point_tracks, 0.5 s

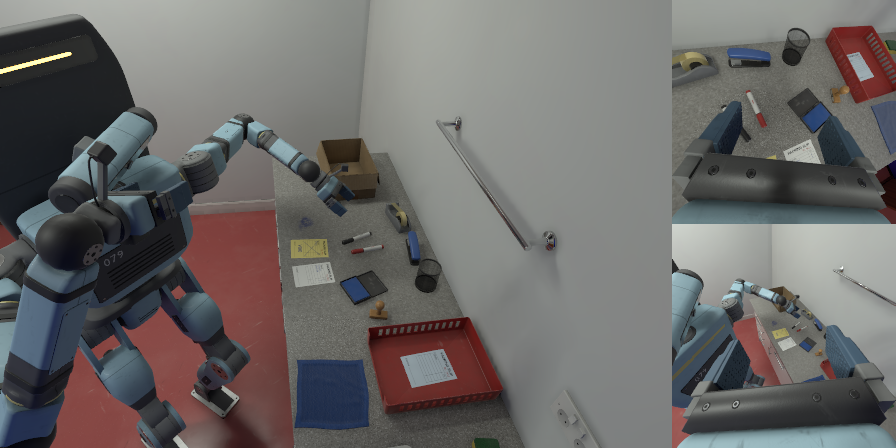R -299 -50 699, 31 -42 85, 94 2 -33, 94. L 35 -73 1490, 74 65 19, -29 56 -78, 94. Camera 1179, 4 -75 -66
0: (101.3, 223.8, 0.597)
1: (130.8, 193.7, 0.718)
2: (185.1, 193.1, 0.681)
10: (319.7, 180.5, 1.467)
11: (340.2, 211.3, 1.446)
12: (348.8, 194.7, 1.534)

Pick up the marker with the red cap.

0: (101.4, 224.0, 0.597)
1: (130.9, 193.8, 0.718)
2: (185.2, 193.2, 0.680)
10: (334.0, 203.5, 1.502)
11: (355.8, 232.4, 1.517)
12: (353.3, 213.7, 1.607)
